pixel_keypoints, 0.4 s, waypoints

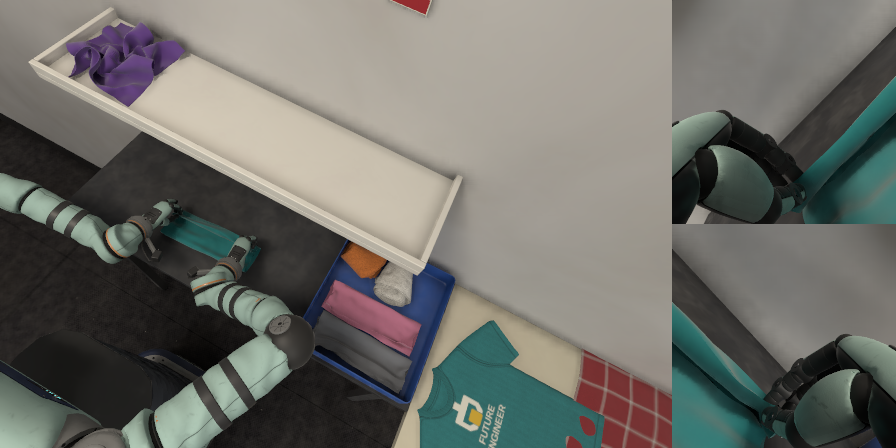R -242 65 993, 7 6 100, 42 -91 2, 0, tips 14 36 102, 18 46 105, 3 45 104. L -449 -26 1012, 7 6 100, -40 91 -3, 0, tips 13 -36 102, 18 -47 105, 3 -48 104. Base. Camera 1776, 12 -45 -89

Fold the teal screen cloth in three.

R393546504408547504412533503t501510496i498492497m500498500 L313492503337499504341485502t501490496i499509496m500504498 B500500500
